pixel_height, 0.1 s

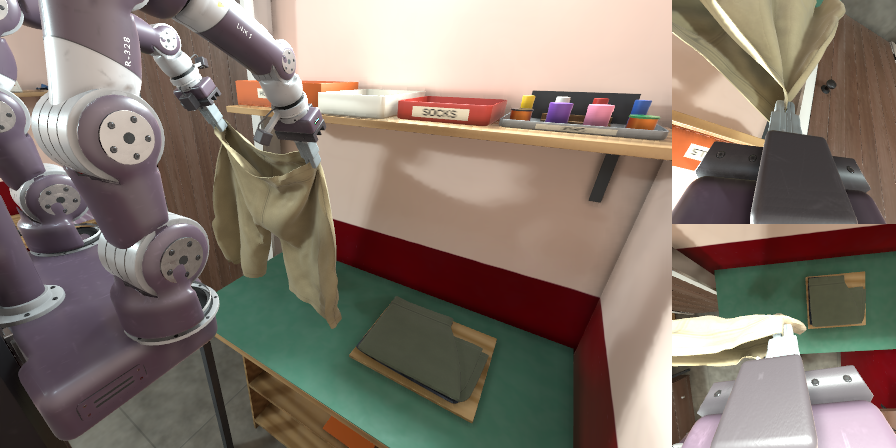R -50 179 703, 26 86 43, 88 -3 -48, 2. L -314 134 890, 32 86 40, -90 14 40, 2. Base. Camera 717, 0 43 90, 100 -1 0

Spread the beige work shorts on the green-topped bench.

R313149560499498498498 L217126580500498500501 B500500500
